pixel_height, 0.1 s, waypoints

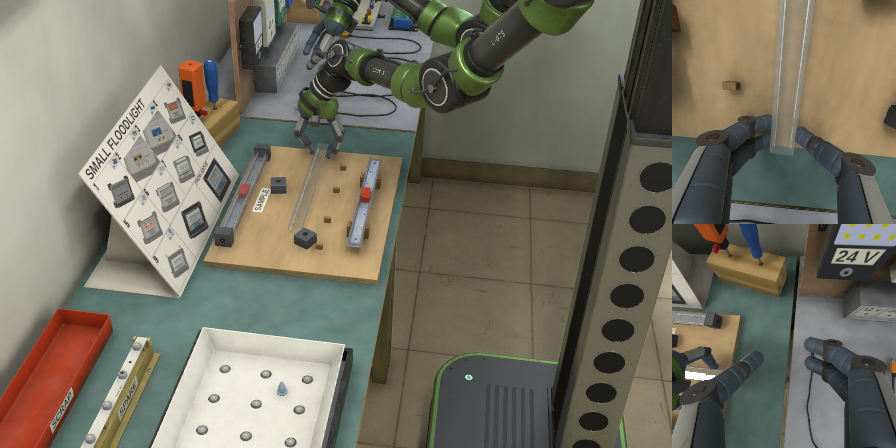R -61 881 1833, -53 85 0, -1 0 100, 44, tips 0 -31 145, 12 30 146, -12 30 146. L -39 1024 1656, 3 100 -1, -98 3 17, 20, tips 0 19 144, 12 -19 146, -12 -19 146. Base. Camera 1062, 0 60 80, 100 0 0

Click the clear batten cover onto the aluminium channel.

R311057181500500500501t500500500i500500500m500500500 L320148036501500500485t500473487i500523490m500525489 B500500500
